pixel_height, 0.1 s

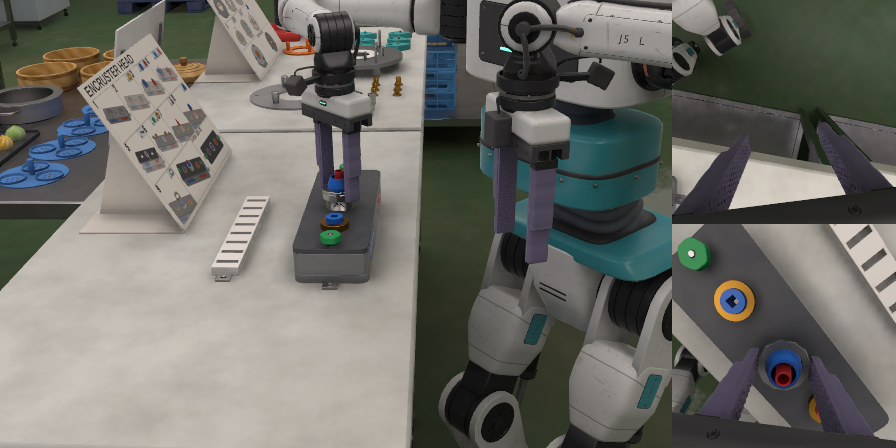R -17 544 1373, 0 100 0, -60 0 80, 58. L 203 459 976, -1 100 -1, 24 0 -97, 80. Base. Camera 633, -2 41 91, 100 4 0

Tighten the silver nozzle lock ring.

R338187089500500500493 L519236173500500500500 B500500500
